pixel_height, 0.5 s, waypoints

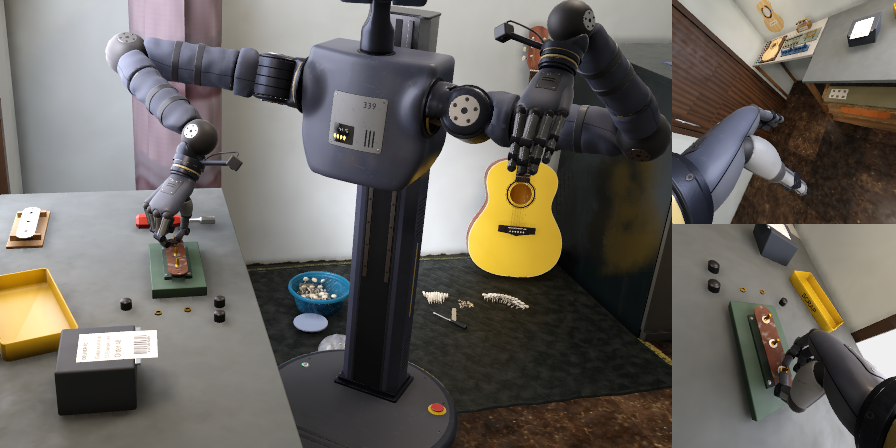R -281 702 1457, 0 100 1, -49 1 -87, 1, tips 17 34 106, 19 57 108, 6 44 68, -9 40 60, -21 39 54. L 325 394 1217, 0 100 0, 45 0 89, 96, tips 15 12 123, 21 -106 124, 4 -106 125, -13 -107 122, -28 -104 102. Camera 740, 2 40 92, 100 -6 0

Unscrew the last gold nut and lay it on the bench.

R173245037501414499499t501506497i501494497m500500496r500501497l500501497 L525154346500500500500
